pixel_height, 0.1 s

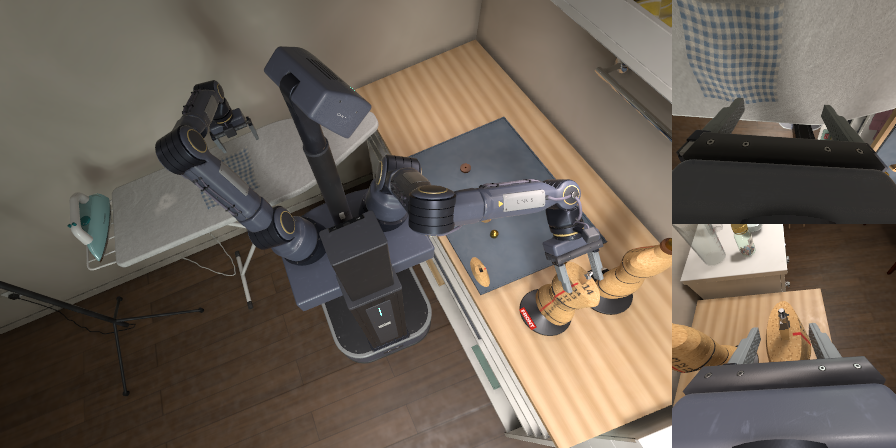R 415 961 292, 26 64 -72, -94 0 -34, 68. L -521 958 849, 0 100 0, 94 0 34, 110. Base. Camera 1260, -17 87 46, 98 19 0

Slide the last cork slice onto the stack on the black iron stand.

R572267304500500500489 L239141302 B500500500
